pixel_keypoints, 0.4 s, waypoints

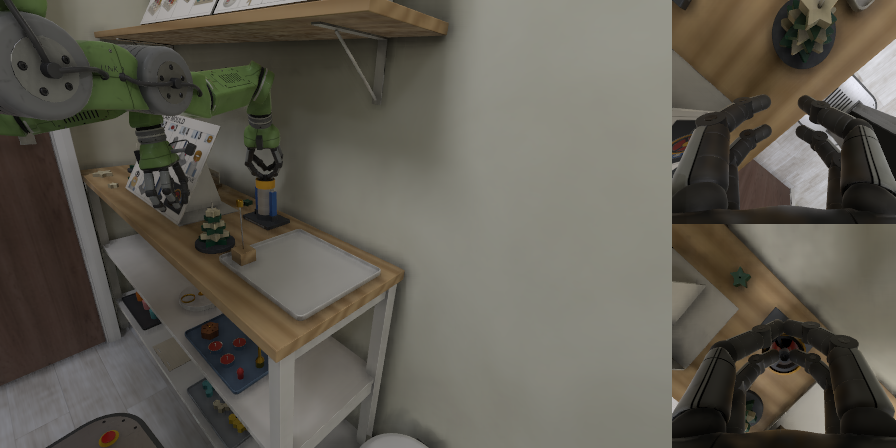R -201 -152 948, -6 71 70, 100 3 5, 0, tips 18 -6 144, 18 6 144, -18 12 145, -18 -12 146. L -402 -54 816, 11 91 40, 3 40 -92, 27, tips 18 21 147, 18 -21 147, -18 -21 147, -18 22 147. Base. Camera 403, 7 -91 -40

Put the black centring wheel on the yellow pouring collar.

R426365501424421501434421501t500493502i500506502m500500500r500500500 L326380488345455498350448489t500500500i500501500m500501500r500499500 B500500500
